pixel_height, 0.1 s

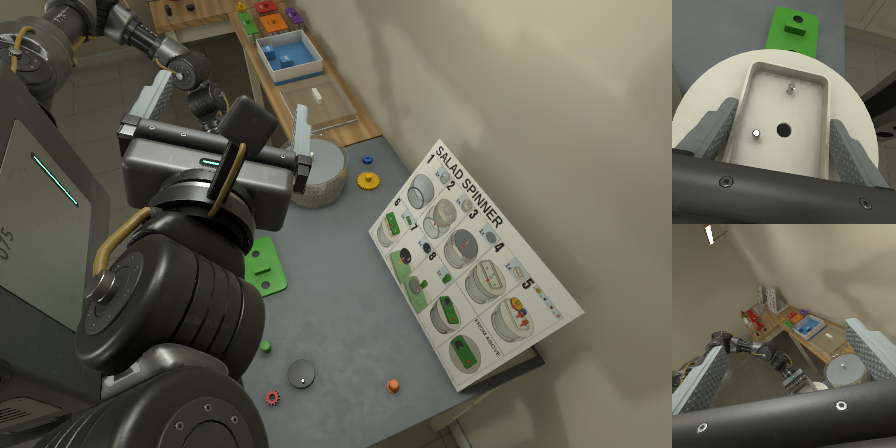R -96 215 290, -2 7 100, 95 31 0, 110. L -267 717 650, 28 64 -72, -93 0 -37, 83. Camera 818, -1 81 59, 100 2 0

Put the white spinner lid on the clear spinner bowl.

R234104603 L240165150499496500490
